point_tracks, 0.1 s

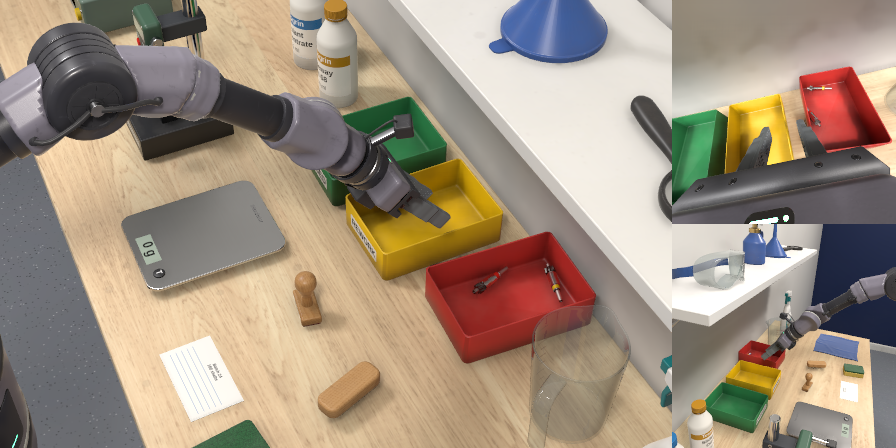R 133 -26 1583, 62 34 71, 41 64 -65, 44. Camera 1231, -3 -71 -71
0: (379.4, 173.7, 1.497)
1: (418.9, 191.0, 1.604)
2: (439.8, 219.2, 1.562)

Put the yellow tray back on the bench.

0: (365.3, 162.3, 1.472)
1: (401.7, 175.4, 1.587)
2: (431.1, 215.7, 1.529)
